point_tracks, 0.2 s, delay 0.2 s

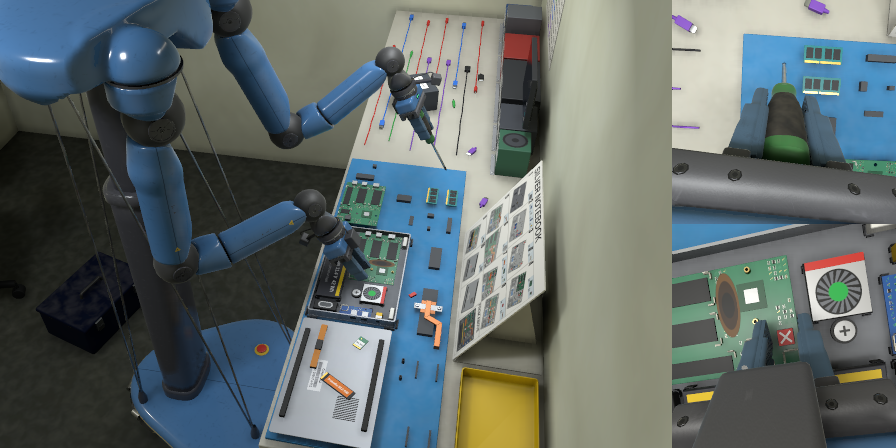R 63 112 1685, 55 69 47, -20 66 -73, 26. L 242 -252 1878, 47 72 51, -30 68 -67, 30. Base. Camera 1259, -1 -74 -67
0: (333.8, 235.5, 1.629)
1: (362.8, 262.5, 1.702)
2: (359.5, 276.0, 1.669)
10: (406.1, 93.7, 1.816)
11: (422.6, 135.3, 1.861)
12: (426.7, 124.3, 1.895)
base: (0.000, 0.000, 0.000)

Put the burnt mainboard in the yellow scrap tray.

0: (333.0, 236.8, 1.632)
1: (362.2, 265.8, 1.698)
2: (360.2, 274.1, 1.677)
10: (406.2, 93.8, 1.816)
11: (423.2, 134.2, 1.865)
12: (426.4, 125.5, 1.891)
